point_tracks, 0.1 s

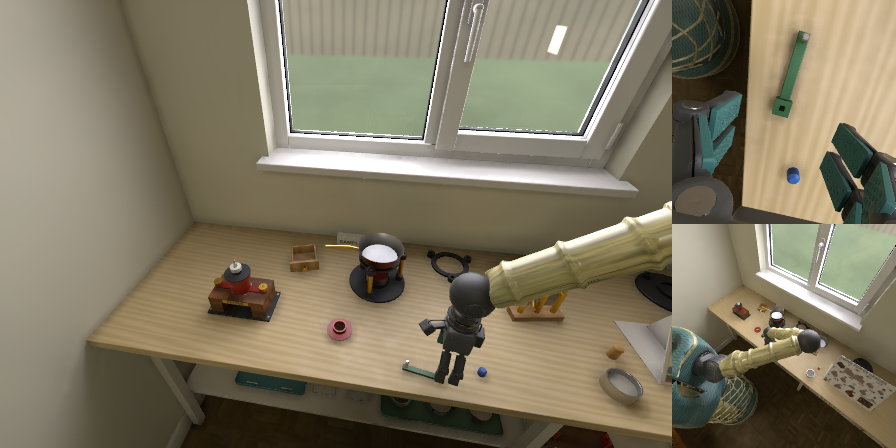R 268 324 729, 0 80 59, 32 -56 76, 86. Base. Camera 781, 0 -81 -59
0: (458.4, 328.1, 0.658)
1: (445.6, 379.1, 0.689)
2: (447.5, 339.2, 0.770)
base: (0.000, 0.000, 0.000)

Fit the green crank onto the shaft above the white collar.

0: (455.9, 333.9, 0.667)
1: (443.9, 375.7, 0.714)
2: (445.2, 350.9, 0.764)
